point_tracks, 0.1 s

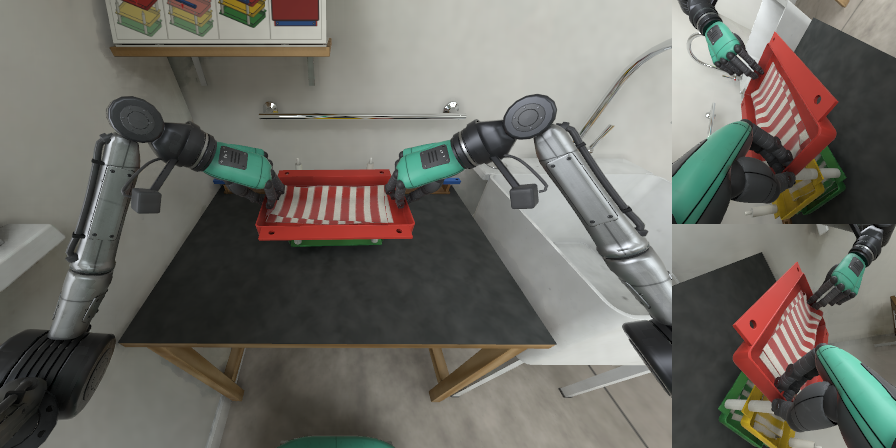R 139 -50 462, -2 36 93, -100 2 -3, 0, tips 15 40 124, 25 53 126, 6 53 125, -10 43 56, -22 42 51. L -146 -47 459, -2 37 93, -100 5 -4, 0, tips 15 -43 124, 24 -56 126, 6 -57 124, -10 -42 56, -22 -42 50. Base. Head 0 33. Camera 512, 0 -73 -68
0: (426.4, 162.4, 0.350)
1: (408.0, 198.4, 0.462)
2: (398.3, 198.5, 0.462)
3: (0.015, 0.040, 0.124)
4: (0.025, 0.053, 0.126)
5: (0.006, 0.053, 0.125)
6: (-0.010, 0.043, 0.056)
7: (-0.022, 0.042, 0.051)
10: (240.7, 163.0, 0.347)
11: (257.7, 199.8, 0.458)
12: (267.7, 199.4, 0.459)
13: (0.015, -0.043, 0.124)
14: (0.024, -0.056, 0.126)
15: (0.006, -0.057, 0.124)
16: (-0.010, -0.042, 0.056)
17: (-0.022, -0.042, 0.050)
base: (0.000, 0.000, 0.000)
head: (0.001, 0.574)

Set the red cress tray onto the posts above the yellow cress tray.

0: (426.5, 162.2, 0.350)
1: (408.2, 198.2, 0.462)
2: (398.5, 198.4, 0.462)
3: (0.015, 0.055, 0.118)
4: (0.021, 0.041, 0.121)
5: (0.006, 0.048, 0.123)
7: (-0.021, 0.041, 0.051)
10: (240.5, 162.8, 0.347)
11: (257.3, 199.6, 0.458)
12: (267.6, 199.2, 0.459)
13: (0.017, -0.060, 0.117)
14: (0.022, -0.047, 0.123)
15: (0.006, -0.051, 0.122)
16: (-0.011, -0.042, 0.057)
17: (-0.021, -0.041, 0.051)
base: (0.003, 0.000, 0.000)
